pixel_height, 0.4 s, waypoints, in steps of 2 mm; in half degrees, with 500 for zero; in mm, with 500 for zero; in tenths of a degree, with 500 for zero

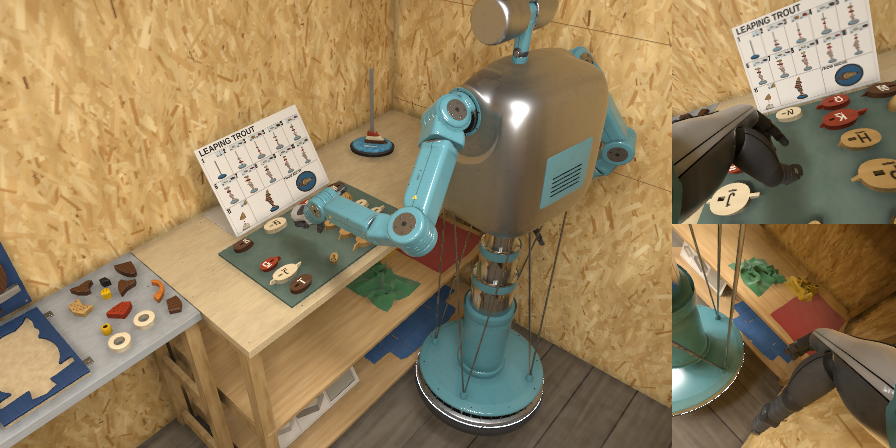R 629 1313 1576, 13 96 -25, -80 25 54, 96, tips 15 -12 123, 21 106 124, 4 106 125. L -120 1004 1302, 18 92 34, 89 0 -46, 21, tips 15 -22 124, 16 -72 126, 7 -43 74. Base. Camera 1950, -3 61 79, 100 5 0

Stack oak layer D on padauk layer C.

R524240319t500500500 L331252459499458500501t500500500m500500500 B500500500
